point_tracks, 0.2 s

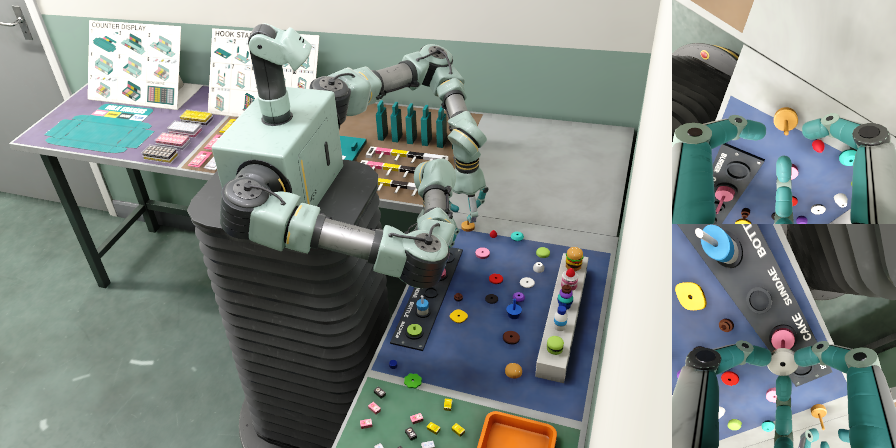R 252 77 1768, 12 77 62, -13 -61 78, 29, tips 0 -24 133, 19 10 133, -19 11 132. L 352 -29 1914, 11 77 62, 79 -45 42, 44, tips 0 30 133, 26 -15 132, -26 -15 133. Base. Camera 1262, -11 -77 -62
0: (435.3, 216.5, 1.693)
1: (439.1, 260.6, 1.749)
2: (434.3, 248.0, 1.787)
3: (0.000, -0.024, 0.133)
4: (0.019, 0.010, 0.133)
5: (-0.019, 0.011, 0.132)
10: (466.2, 175.7, 1.839)
11: (474.5, 206.8, 1.927)
12: (457.6, 217.4, 1.900)
13: (0.000, 0.030, 0.133)
14: (0.026, -0.015, 0.132)
15: (-0.026, -0.015, 0.133)
base: (0.000, 0.000, 0.000)

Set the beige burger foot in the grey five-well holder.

0: (435.4, 216.8, 1.694)
1: (438.4, 258.9, 1.756)
2: (435.1, 250.1, 1.782)
3: (0.000, -0.010, 0.125)
4: (0.001, 0.000, 0.120)
5: (-0.003, 0.000, 0.120)
10: (466.3, 176.6, 1.841)
11: (474.6, 207.7, 1.929)
12: (457.7, 218.3, 1.902)
